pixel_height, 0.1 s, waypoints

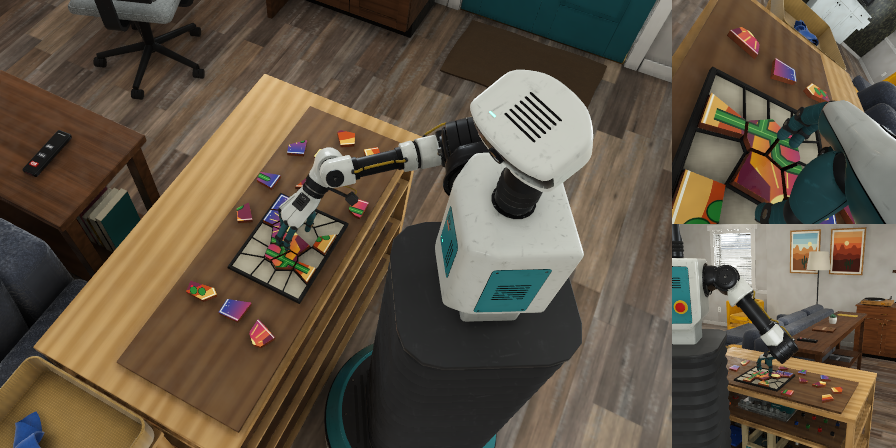R -81 1362 832, -13 99 -10, -69 -16 -71, 68, tips 15 5 124, 24 88 126, 6 88 125, -10 40 61, -22 40 55. Base. Camera 1428, 1 84 54, 100 -2 0

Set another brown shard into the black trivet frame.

R296230073500500500499t499500500i500500500m500501500r500500501l501500502 B500499500
